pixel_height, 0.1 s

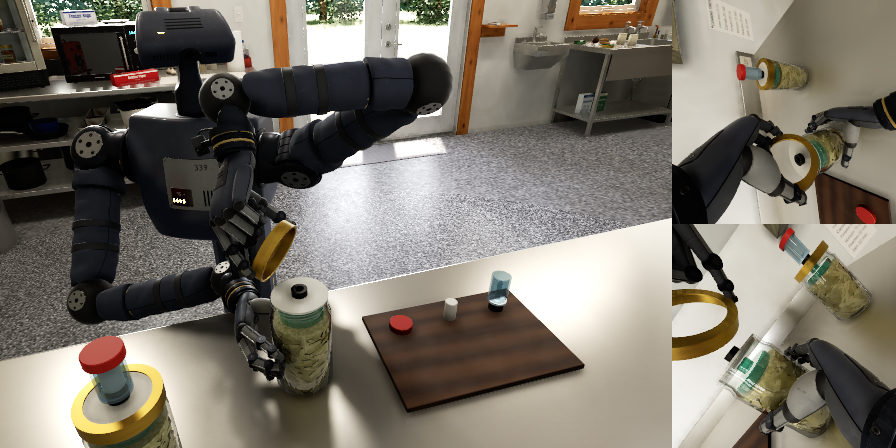R -73 480 521, 93 0 -38, -38 0 -93, 96, tips 15 -12 123, 21 106 124, 4 106 125, -12 107 122, -28 103 103. L -105 330 541, 60 80 -8, 47 -26 84, 63, tips 15 7 124, 15 -97 126, 6 -45 63, -10 -42 56, -22 -41 51. Camera 568, -1 48 88, 100 2 0

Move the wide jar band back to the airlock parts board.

R294333089t500500501i500499500m500500500r500500500l500501499 L289229266503494516485t500479503i501523501m500500500r499500501l500500500
